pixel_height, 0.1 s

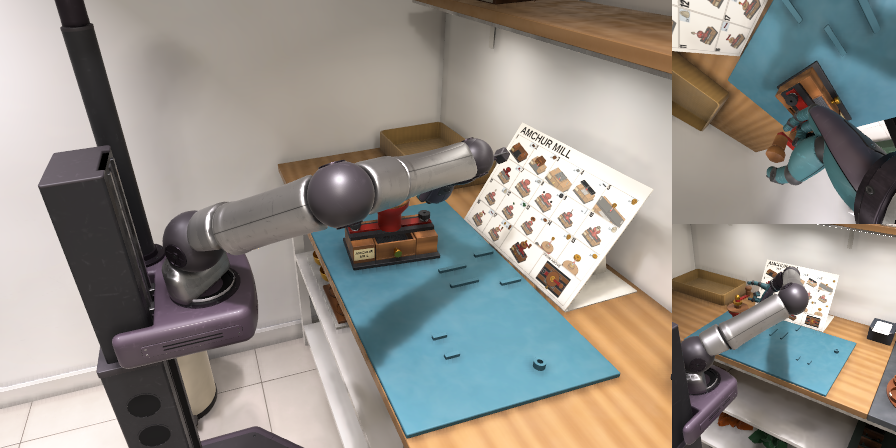R 178 529 1101, -38 4 92, 2 100 -3, 43, tips 15 7 124, 15 87 126, 6 43 73, -10 40 63, -22 40 56. Base. Camera 748, -3 51 86, 100 5 0

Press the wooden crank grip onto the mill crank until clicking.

R429176224496500499499t500500500i500500500m500500501r500499502l501499503 B500500500
